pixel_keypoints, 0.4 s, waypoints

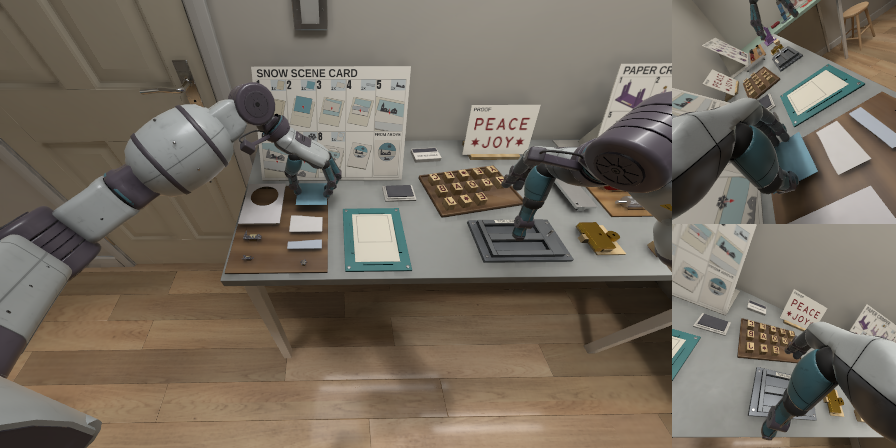R 362 -39 550, 0 63 77, 29 -74 61, 119, tips 21 -14 152, 30 130 154, 6 130 155. L -62 -94 732, 0 64 77, -100 1 -1, 58, tips 21 -18 154, 34 -95 155, 9 -97 155. Base. Head 17 51. Camera 557, 0 -64 -77

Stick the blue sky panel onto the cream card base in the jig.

R714396500 L523416424506473434532473434t500499500i500500500m500502500 B500500500
